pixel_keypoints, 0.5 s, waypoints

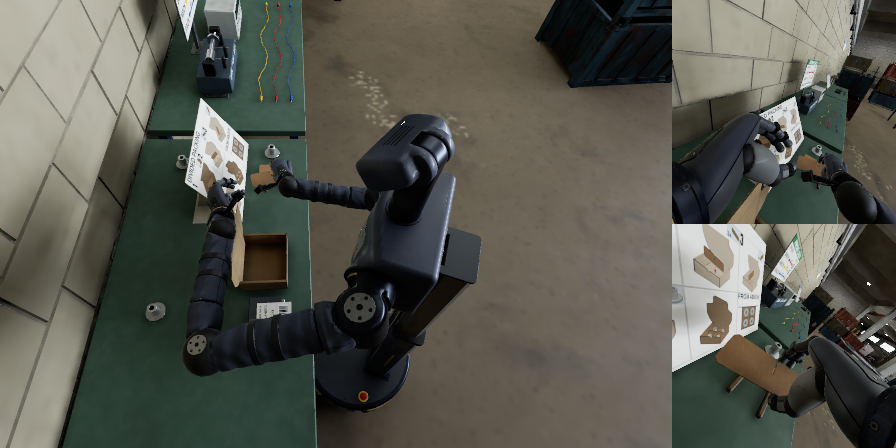R -236 -193 1469, -17 16 97, -25 -96 12, 48, tips 15 15 124, 23 78 125, 6 78 125, -10 42 56, -22 41 51. L -305 -109 1134, 34 -28 90, 78 62 -10, 21, tips 15 -29 125, 24 -64 126, 6 -65 125, -10 -40 66, -22 -39 59. Base. Camera 1284, 7 -52 -85

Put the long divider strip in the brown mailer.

R442426457440436465435416452t500510499i500495499m501495499r499502499l500500499 L376458500407453499395439500t500500500i500500500m500500500r500500500l500500501 B500500500
